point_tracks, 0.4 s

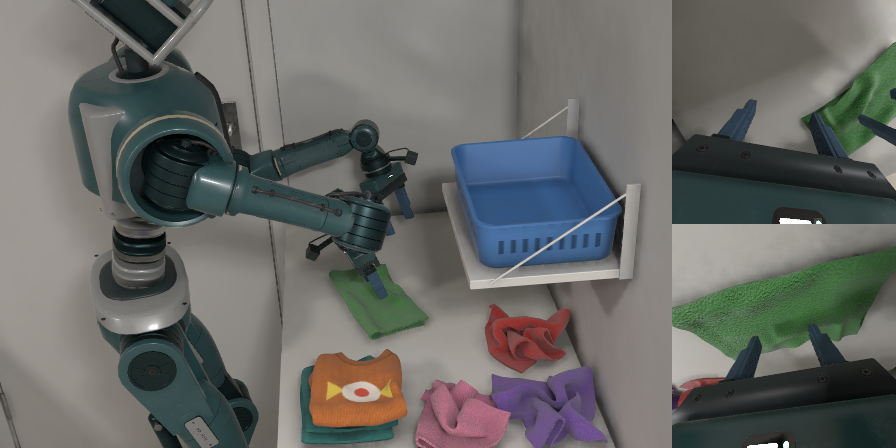R 81 124 1940, 39 75 53, -31 -44 84, 66. L 139 -5 2068, 37 89 26, -55 43 -72, 74. Base. Camera 1845, -8 -88 -48
0: (351.7, 240.0, 1.876)
1: (381.2, 293.0, 1.904)
2: (366.8, 272.7, 1.976)
10: (378.3, 171.5, 2.037)
11: (386.9, 229.9, 2.035)
12: (408.0, 211.6, 2.102)
base: (0.000, 0.000, 0.000)

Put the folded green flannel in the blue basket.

0: (353.2, 246.1, 1.883)
1: (382.9, 298.6, 1.910)
2: (368.8, 278.2, 1.983)
